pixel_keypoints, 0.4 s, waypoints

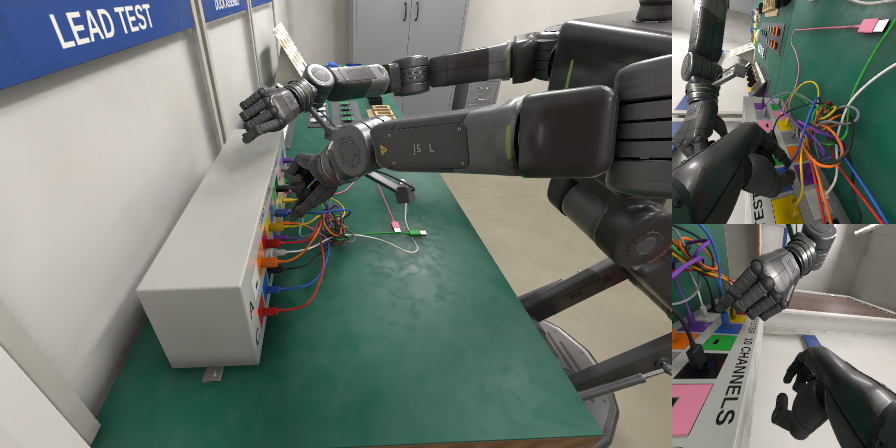R -177 -153 651, -82 57 -6, 20 20 -96, 6, tips 17 32 106, 18 62 108, 6 43 74, -10 40 66, -21 39 59. L -72 -25 633, -62 66 42, 4 56 -83, 0, tips 15 -35 124, 16 -55 126, 7 -44 74, -10 -41 66, -21 -39 59. Base. Camera 431, -2 -83 -56

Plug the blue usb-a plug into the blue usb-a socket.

R458323500405376496404376504t500499500i500500500m500500500r500500500l500500500 L499405500t500494500i501508498m500500500r500500499l500500500 B500500500
